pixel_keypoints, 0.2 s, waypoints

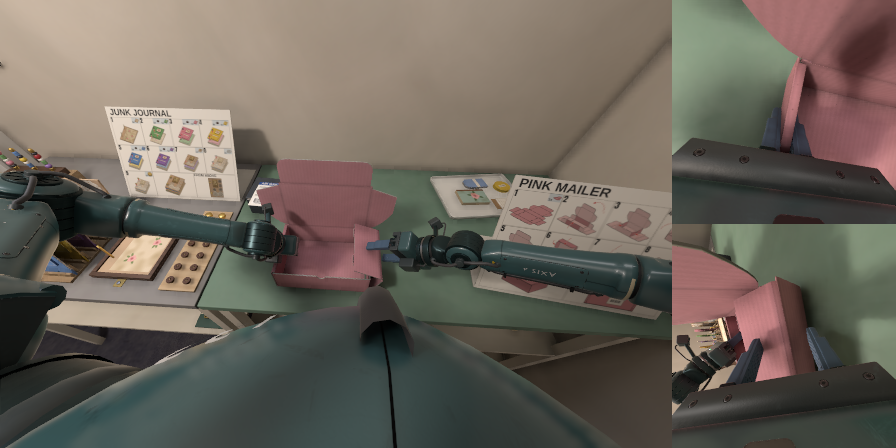R 115 75 593, -66 11 74, 68 50 53, 60. L -149 73 657, 2 21 98, 100 6 -4, 9. Base. Head 9 50. Camera 577, 0 -65 -76

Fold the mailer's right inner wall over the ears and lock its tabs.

R576538503526531503542549497 L437530504452537504446537503 B500500500
